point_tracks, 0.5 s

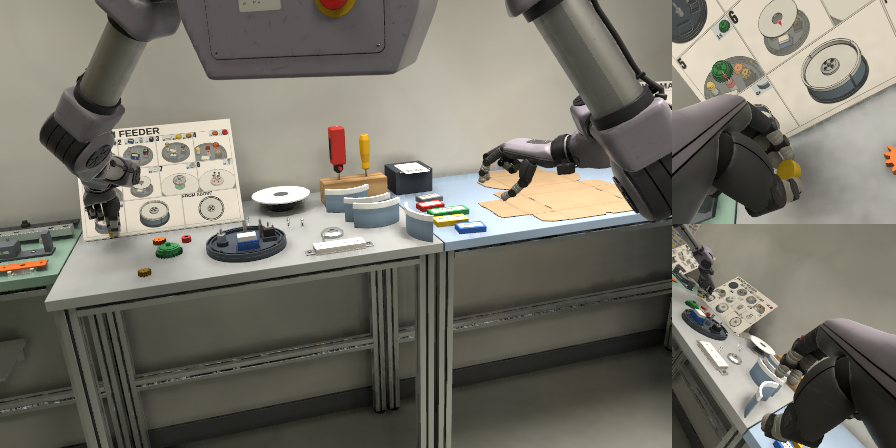R 324 -79 1130, -37 67 64, -64 -69 34, 40, tips 15 19 124, 23 74 126, 5 75 125, -11 40 66, -27 37 60. L -558 17 1408, 5 94 34, 41 29 -87, 18, tips 15 -31 123, 22 -64 125, 5 -65 124, -11 -40 60, -27 -38 54. Base. Camera 503, -6 -94 -34
0: (530.3, 138.8, 1.053)
1: (506.0, 194.1, 1.120)
2: (484.1, 174.5, 1.140)
3: (0.015, 0.019, 0.124)
4: (0.023, 0.074, 0.126)
5: (0.005, 0.075, 0.125)
6: (-0.011, 0.040, 0.066)
7: (-0.027, 0.037, 0.060)
10: (105.0, 184.1, 1.367)
11: (114.6, 232.1, 1.391)
12: (113.7, 227.5, 1.424)
13: (0.015, -0.031, 0.123)
14: (0.022, -0.064, 0.125)
15: (0.005, -0.065, 0.124)
16: (-0.011, -0.040, 0.060)
17: (-0.027, -0.038, 0.054)
base: (0.000, 0.000, 0.000)

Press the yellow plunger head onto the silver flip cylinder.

0: (530.8, 138.8, 1.052)
1: (506.6, 194.2, 1.119)
2: (484.5, 174.4, 1.140)
3: (0.015, 0.019, 0.125)
10: (144.8, 173.9, 1.335)
11: (153.8, 222.3, 1.365)
12: (152.7, 219.6, 1.386)
13: (0.016, -0.047, 0.119)
14: (0.021, -0.056, 0.123)
15: (0.005, -0.056, 0.122)
16: (-0.011, -0.041, 0.057)
17: (-0.027, -0.039, 0.052)
